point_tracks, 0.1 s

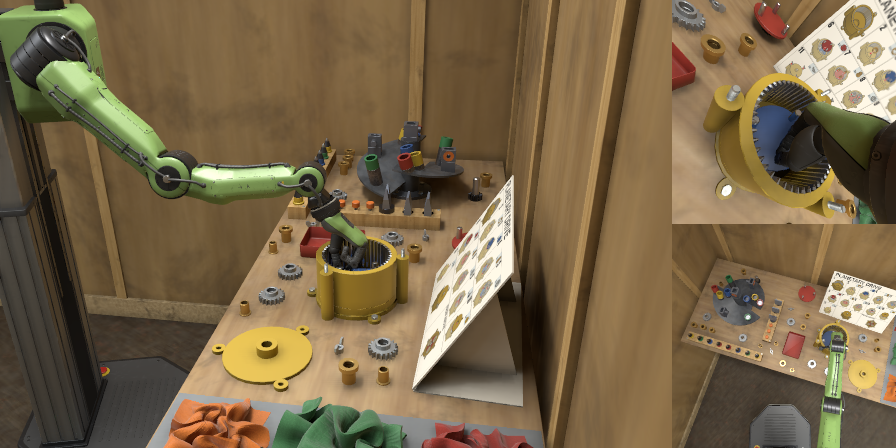R 16 107 1412, -17 96 24, 99 17 3, 0, tips 16 39 125, 18 49 124, 6 44 65, -10 43 57. Base. Camera 782, -2 -90 -44
0: (352.0, 219.1, 1.384)
1: (337.9, 271.2, 1.412)
2: (346.9, 272.6, 1.413)
3: (0.016, 0.039, 0.125)
4: (0.018, 0.049, 0.124)
5: (0.006, 0.044, 0.065)
6: (-0.010, 0.043, 0.057)
base: (0.000, 0.000, 0.000)

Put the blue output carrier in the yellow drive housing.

0: (350.7, 225.7, 1.386)
1: (335.8, 277.4, 1.414)
2: (344.9, 279.0, 1.414)
3: (0.016, 0.054, 0.120)
4: (0.019, 0.041, 0.121)
5: (0.006, 0.045, 0.064)
